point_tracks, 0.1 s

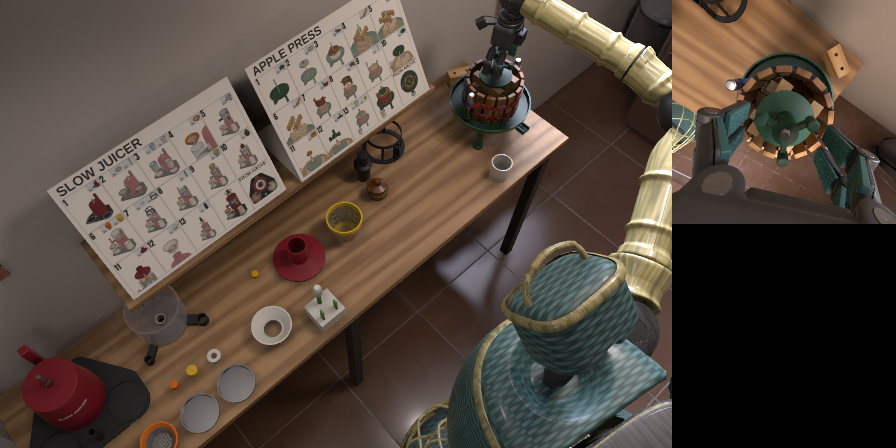R 453 -450 1727, 4 50 87, 54 -74 40, 90. Base. Camera 2323, -5 -50 -87
0: (506.8, 27.7, 1.623)
1: (489.2, 73.7, 1.705)
2: (506.7, 48.6, 1.749)
base: (0.000, 0.000, 0.000)

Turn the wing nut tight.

0: (506.4, 27.7, 1.624)
1: (497.8, 75.8, 1.701)
2: (498.6, 46.7, 1.755)
